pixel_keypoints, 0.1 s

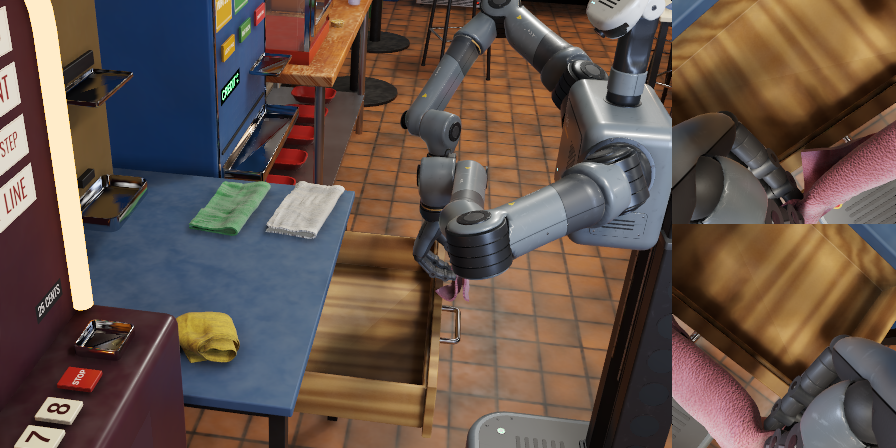R 273 -9 1853, 64 71 29, -76 52 40, 0, tips 16 36 124, 24 51 125, 6 52 125, -13 47 121. L 240 91 1682, 64 71 30, 76 -53 -37, 0, tips 16 -36 124, 24 -53 125, 6 -51 125, -13 -48 121. Base. Camera 1705, 3 -88 -48

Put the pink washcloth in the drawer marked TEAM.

R584450506617504507610511507t506536483i498478489m500489494r500500500 L577519507615577508606584508t505465483i498521490m500511494r500500500 B500500500
